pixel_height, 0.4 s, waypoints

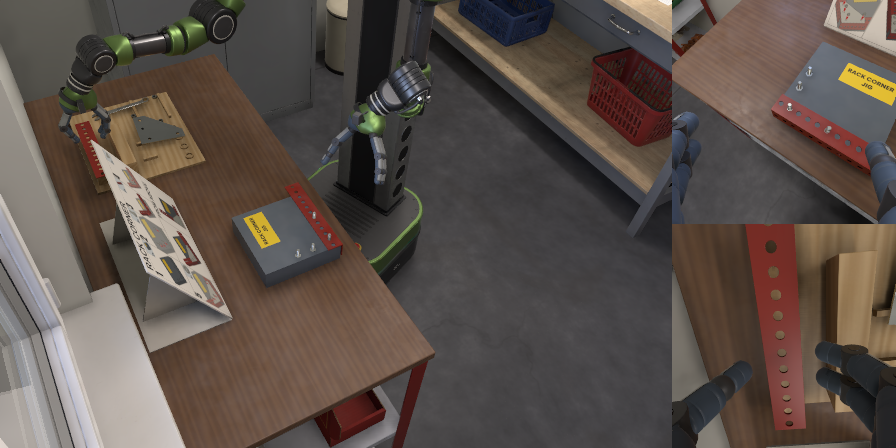R -608 1123 1305, 0 100 -1, 88 1 47, 50, tips 0 -34 146, 12 33 146, -12 33 146. L 83 1015 1090, -26 77 -59, -85 11 52, 126, tips 0 75 145, 12 -74 147, -12 -74 147. Base. Camera 1229, 3 74 67, 100 -4 0

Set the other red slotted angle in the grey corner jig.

R091146061502501499501t500500500i500500500m500500500 L352167214500500500500 B500500500
